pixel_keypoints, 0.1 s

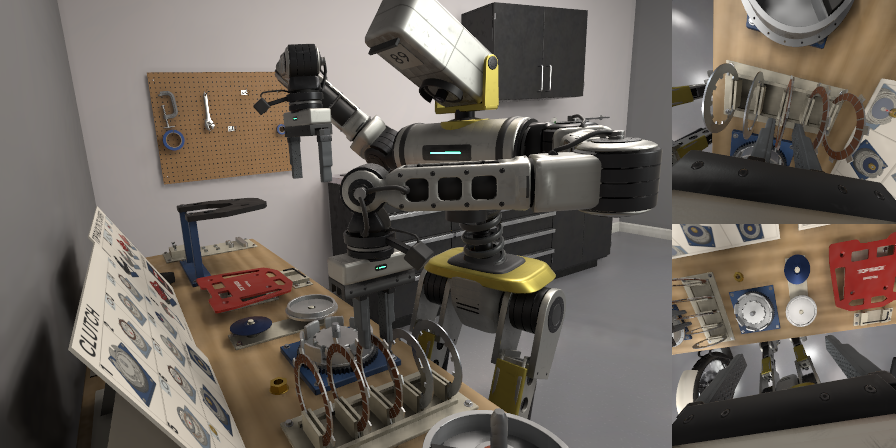R -49 -98 845, 6 98 21, -52 -15 84, 110. L 56 157 609, 7 97 21, -89 16 -43, 24. Base. Camera 416, -7 -97 -22

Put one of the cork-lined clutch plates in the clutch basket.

R463359550482453551457444548 L533545501525672501551659501 B500500500
